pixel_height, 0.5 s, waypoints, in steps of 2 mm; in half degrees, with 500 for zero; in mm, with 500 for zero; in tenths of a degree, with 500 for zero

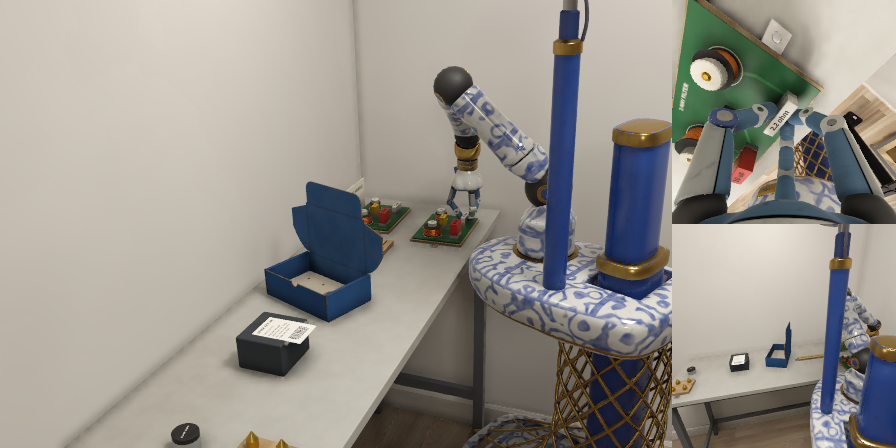R 345 807 2025, 0 100 0, 93 0 -36, 11, tips 0 -18 145, 5 10 144, -8 9 143. Base. Camera 1691, -2 37 93, 100 6 0

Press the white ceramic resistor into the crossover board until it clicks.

R466215441500500500547t500479501i531512501m478509503 B500499500
